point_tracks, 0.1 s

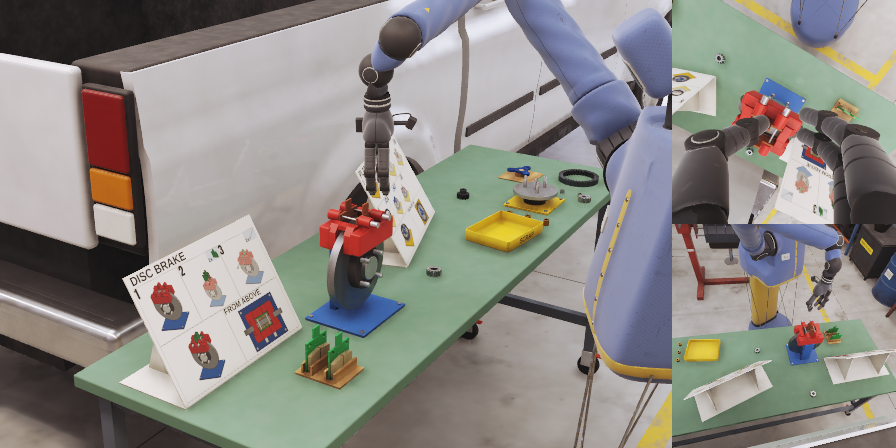R 101 -98 2214, 5 89 45, -14 45 -88, 38, tips 0 -31 176, 15 29 178, -15 29 178. Base. Camera 1125, 0 -92 -38
0: (377.4, 131.2, 2.160)
1: (380.5, 175.0, 2.239)
2: (377.9, 185.5, 2.188)
3: (0.000, -0.031, 0.176)
4: (0.015, 0.029, 0.178)
5: (-0.015, 0.029, 0.178)
base: (0.000, 0.000, 0.000)

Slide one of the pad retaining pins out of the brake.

0: (377.5, 148.4, 2.176)
1: (380.4, 191.5, 2.255)
2: (377.8, 202.2, 2.204)
4: (0.015, 0.030, 0.178)
5: (-0.015, 0.030, 0.178)
